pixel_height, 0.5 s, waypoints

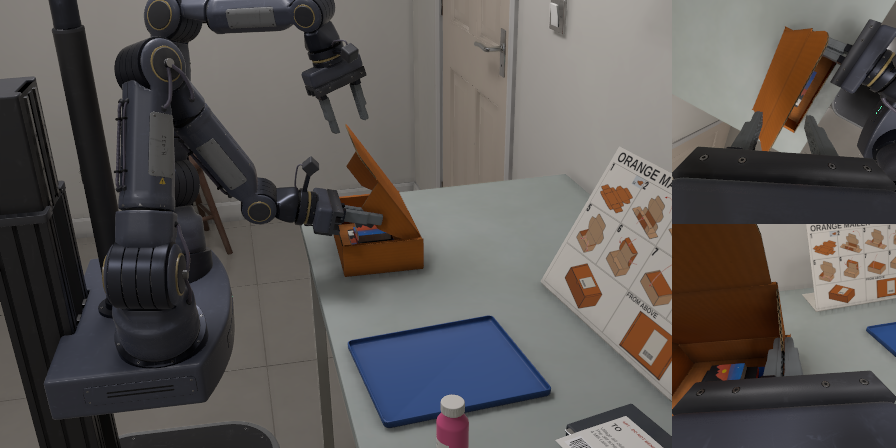R 40 618 1371, 96 26 11, 11 0 -99, 2. L -1 460 1491, 25 97 2, -86 23 -45, 56. Base. Camera 733, -2 42 91, 100 6 0

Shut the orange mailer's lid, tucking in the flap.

R375217115500501501498 L376141240507539516500 B500499500
